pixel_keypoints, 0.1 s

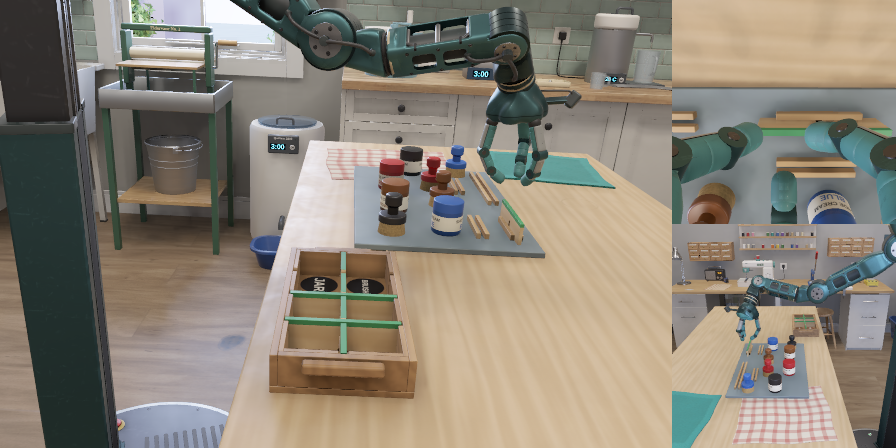R 305 -86 1023, 8 93 35, -52 34 -78, 33, tips 0 -25 153, 22 13 153, -21 12 152. Base. Camera 1251, 4 -93 -35

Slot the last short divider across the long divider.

R677328502680426500671438504t500503500i498499500m502499500
